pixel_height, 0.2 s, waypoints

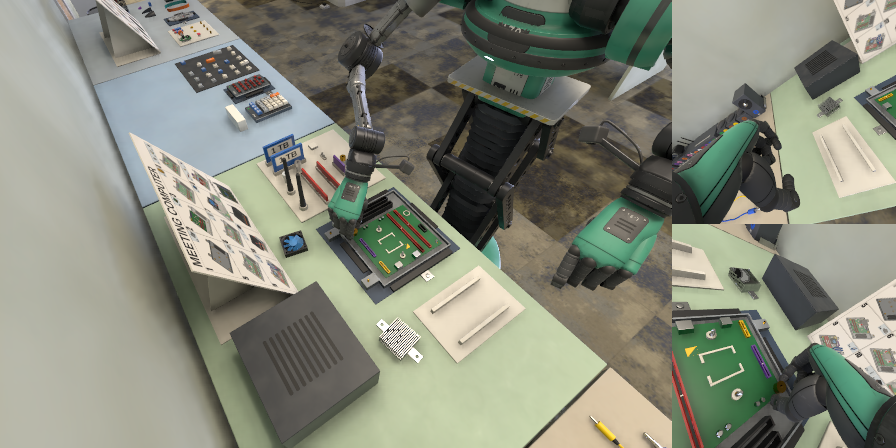R 9 679 505, -1 100 -1, -43 -1 -90, 11, tips 16 28 125, 16 63 126, 6 45 69, -10 42 62, -22 40 56. L 337 489 273, -1 100 0, 74 1 67, 24, tips 17 -20 107, 16 -74 108, 6 -44 74, -10 -40 66, -21 -39 59. Base. Camera 703, -4 79 61, 100 5 0

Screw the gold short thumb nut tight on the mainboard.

R352230025499500499497t489503500i511497500m500500499r500500500l501500499 L565270214500500500501t500500500i500500500m500500500r500500500l500500500 B500500500
